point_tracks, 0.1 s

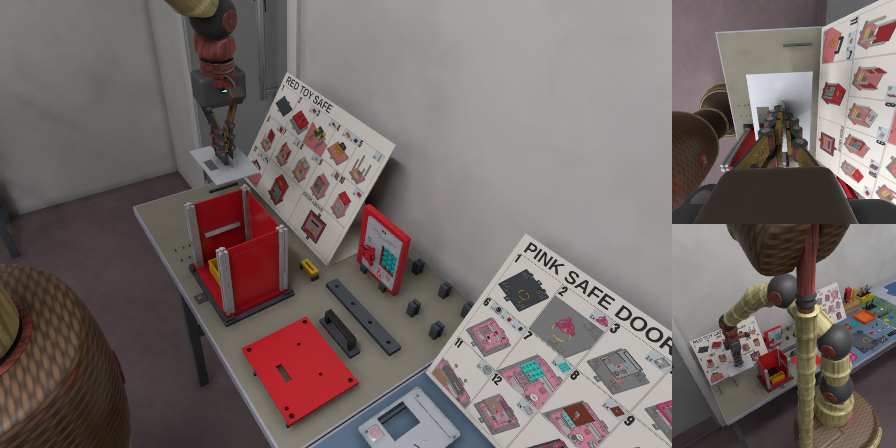R -235 -152 968, -8 75 66, 81 -33 48, 3. Base. Camera 1514, 7 -77 -63
0: (219.5, 99.0, 0.889)
1: (219.2, 152.8, 0.963)
2: (229.2, 150.1, 0.974)
base: (0.000, 0.000, 0.000)

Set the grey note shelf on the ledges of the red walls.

0: (219.1, 93.0, 0.835)
1: (219.1, 150.6, 0.908)
2: (228.4, 148.1, 0.918)
